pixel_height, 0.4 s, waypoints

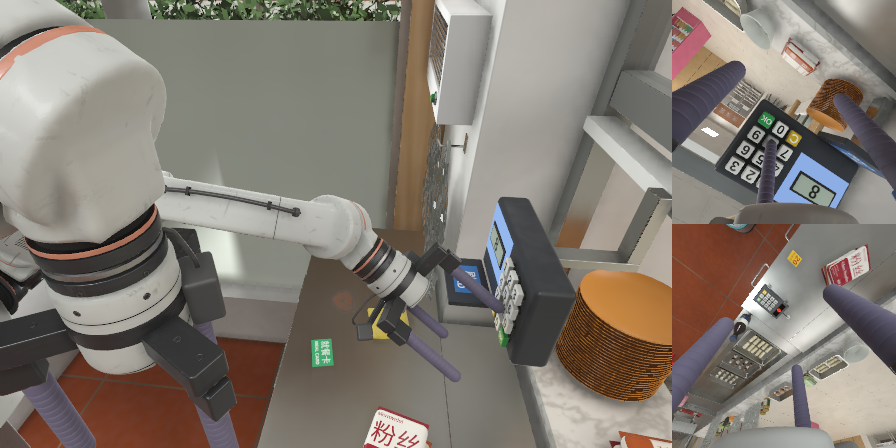R -132 304 180, 0 100 0, 13 0 99, 116. L 178 472 390, 75 58 -32, -22 68 70, 115. Camera 883, -1 57 82, 100 1 0

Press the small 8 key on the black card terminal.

R176411579500500500500 L451342404500500500501
